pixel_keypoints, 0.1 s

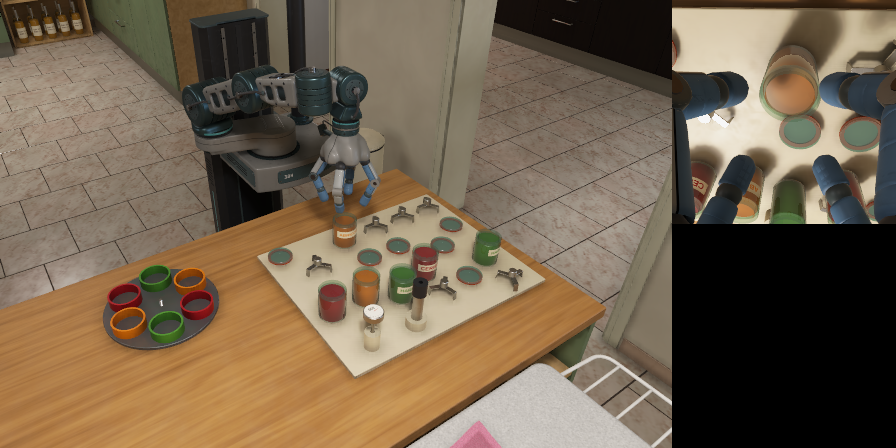R 19 -62 1297, -1 87 49, 98 12 -18, 73, tips 0 -46 157, 46 0 157, 0 46 157, -46 0 157. Base. Camera 847, 0 -81 -58

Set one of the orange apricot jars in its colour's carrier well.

R508401514490468516527478506t500500500i501500500m500501500r499500500 B500500500
